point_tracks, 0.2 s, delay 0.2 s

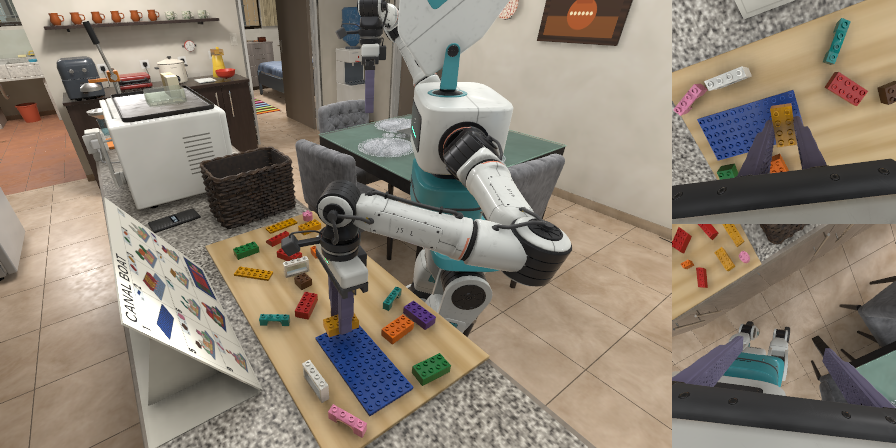R 103 -373 1114, 3 85 52, 8 -52 85, 128. L 10 187 707, 2 85 53, -38 -48 79, 30. Base. Camera 601, -3 -85 -52
0: (369.2, 59.6, 1.051)
1: (368.3, 108.1, 1.051)
2: (368.5, 96.6, 1.177)
10: (339.4, 270.8, 0.644)
11: (335.2, 309.8, 0.727)
12: (345.3, 327.7, 0.688)
base: (0.000, 0.000, 0.000)

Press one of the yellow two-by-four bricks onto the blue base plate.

0: (369.2, 59.7, 1.051)
1: (368.3, 108.1, 1.051)
2: (368.5, 96.6, 1.177)
10: (355.8, 290.3, 0.616)
11: (352.6, 334.8, 0.687)
12: (358.6, 342.1, 0.671)
